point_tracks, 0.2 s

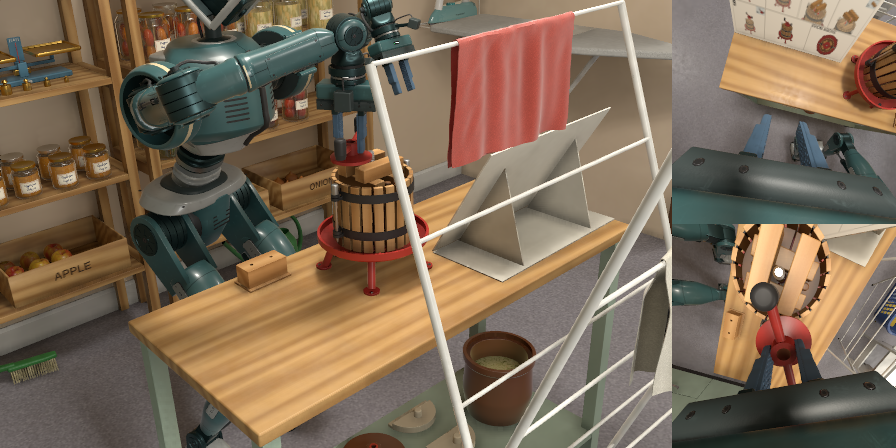R 27 -148 1411, 4 91 42, 96 8 -27, 30. L 166 -335 1849, 32 94 10, -74 31 -59, 36. Base. Camera 768, -5 -91 -42
0: (347.2, 81.2, 1.360)
1: (336.6, 143.6, 1.418)
2: (362.5, 145.0, 1.404)
10: (387.3, 39.5, 1.837)
11: (394.7, 89.0, 1.832)
12: (410.5, 84.3, 1.865)
base: (0.000, 0.000, 0.000)

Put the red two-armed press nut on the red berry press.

0: (356.3, 74.1, 1.401)
1: (353.1, 135.3, 1.455)
2: (363.3, 135.6, 1.451)
10: (387.2, 39.4, 1.838)
11: (394.6, 88.9, 1.832)
12: (410.4, 84.2, 1.866)
